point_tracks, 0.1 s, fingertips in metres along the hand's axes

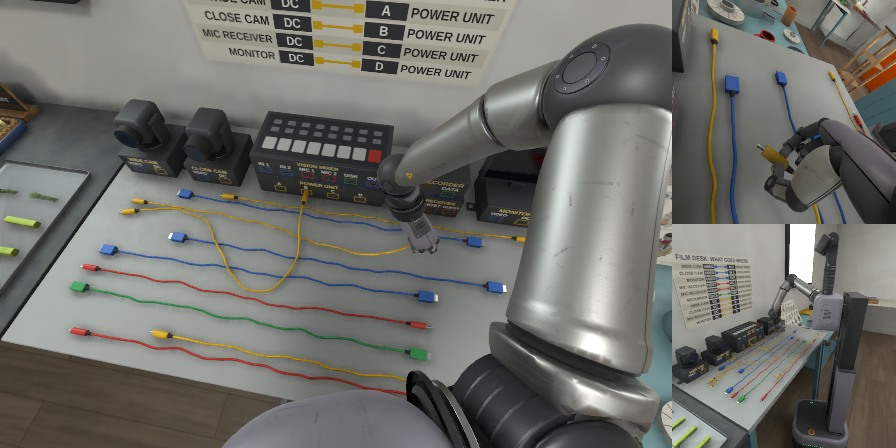R 178 36 657, 6 28 96, 54 80 -26, 2, tips 15 28 90, 16 47 92, 6 38 53, -8 36 47. Base. Head -10 59. Camera 622, 0 -52 -86
0: (430.4, 224.4, 0.542)
1: (413.9, 235.3, 0.660)
2: (420.0, 243.5, 0.654)
3 thumb: (0.015, 0.028, 0.090)
4 index: (0.016, 0.047, 0.092)
5 middle: (0.006, 0.038, 0.053)
6 ring: (-0.008, 0.036, 0.047)
base: (0.000, 0.000, 0.000)
head: (-0.175, 1.028)

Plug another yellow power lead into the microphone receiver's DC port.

0: (433.1, 226.5, 0.539)
1: (410.7, 238.0, 0.656)
2: (417.9, 244.1, 0.653)
3 thumb: (0.016, 0.039, 0.085)
4 index: (0.018, 0.036, 0.084)
